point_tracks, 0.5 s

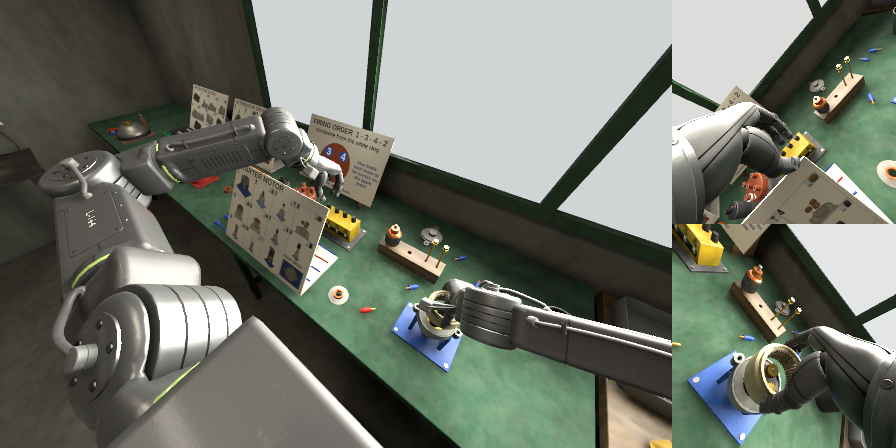R 249 189 508, 2 71 70, 41 -65 64, 73, tips 12 -2 104, 20 84 105, 5 84 105, -8 36 47, -18 35 43. L -18 -75 566, 0 71 70, -76 46 -46, 25, tips 13 -21 104, 20 -58 105, 5 -58 105, -8 -34 56, -18 -33 50. Base. Camera 662, 0 -71 -70
0: (465.8, 277.9, 0.423)
1: (442.8, 325.7, 0.478)
2: (446.9, 289.2, 0.538)
3: (0.012, -0.002, 0.104)
4: (0.020, 0.084, 0.105)
5: (0.005, 0.084, 0.105)
6: (-0.008, 0.036, 0.047)
7: (-0.018, 0.035, 0.043)
10: (326.5, 148.5, 0.481)
11: (320.7, 197.0, 0.555)
12: (334.6, 190.0, 0.576)
13: (0.013, -0.021, 0.104)
14: (0.020, -0.058, 0.105)
15: (0.005, -0.058, 0.105)
16: (-0.008, -0.034, 0.056)
17: (-0.018, -0.033, 0.050)
base: (0.000, 0.000, 0.000)

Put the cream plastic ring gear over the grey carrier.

0: (459.1, 285.5, 0.443)
1: (438.6, 327.8, 0.502)
2: (442.3, 297.8, 0.552)
3: (0.013, 0.032, 0.102)
4: (0.019, 0.065, 0.107)
5: (0.005, 0.067, 0.105)
6: (-0.008, 0.035, 0.047)
10: (326.3, 148.4, 0.482)
11: (320.7, 196.9, 0.556)
12: (334.5, 189.9, 0.576)
13: (0.013, -0.020, 0.104)
17: (-0.017, -0.033, 0.049)
